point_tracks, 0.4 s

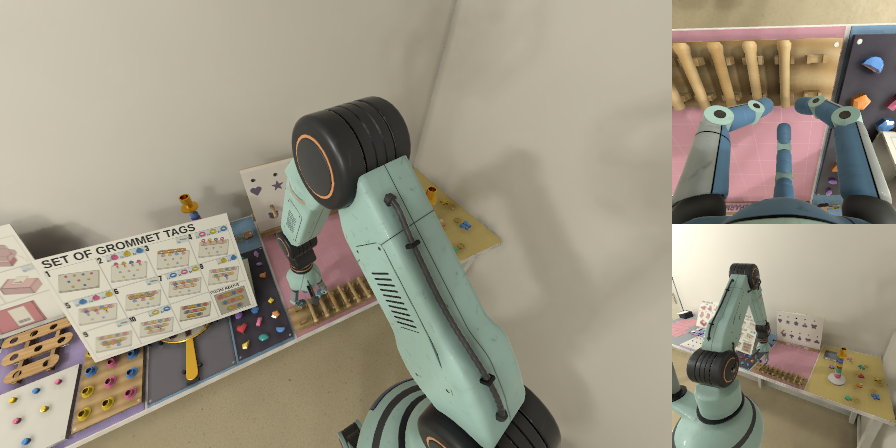R -86 216 768, 2 72 70, -99 -5 9, 29, tips 0 -22 147, 19 11 147, -19 11 147. Base. Head -25 47. Camera 1562, 0 -68 -73
0: (302.3, 271.2, 0.685)
1: (314.7, 295.1, 0.766)
2: (298.9, 293.8, 0.770)
3: (0.000, -0.022, 0.147)
4: (0.019, 0.011, 0.147)
5: (-0.019, 0.011, 0.147)
base: (0.000, 0.000, 0.000)
head: (-0.436, 0.821)

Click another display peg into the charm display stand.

0: (305.5, 280.4, 0.689)
1: (317.3, 303.1, 0.771)
2: (301.7, 302.1, 0.774)
3: (0.000, -0.022, 0.146)
